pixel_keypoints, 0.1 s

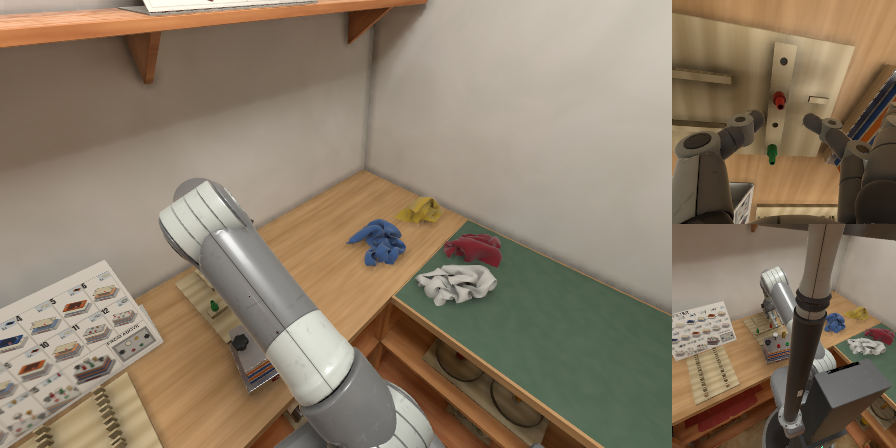R -317 153 947, 7 78 62, 81 32 -50, 47, tips 0 -36 176, 30 121 160, 0 34 178, -30 123 158. Base. Head -35 41. Camera 1718, 0 -75 -66

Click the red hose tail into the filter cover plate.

R394530506399564503411575509t500500500i500504496m500500500r500502498
